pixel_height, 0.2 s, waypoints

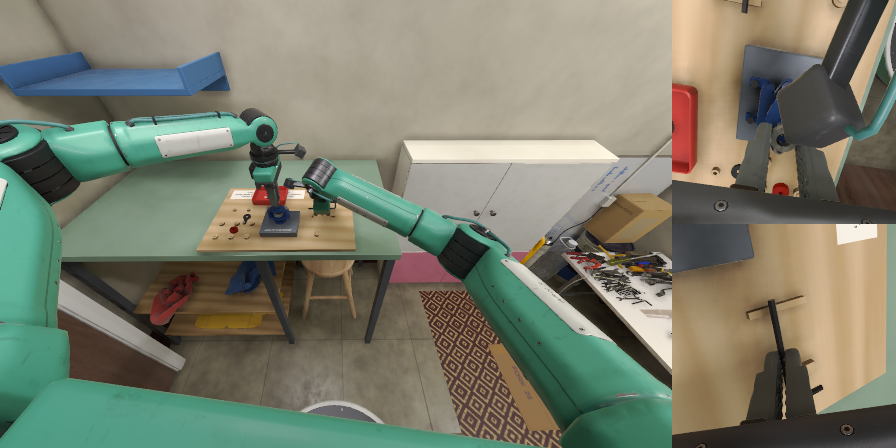R -42 486 580, -2 88 48, 0 -48 88, 4. L -180 410 529, 0 100 0, 0 0 -100, 21. Camera 536, 0 70 72, 100 0 0

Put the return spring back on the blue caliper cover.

R322207050500500500496 L274199124500500500491
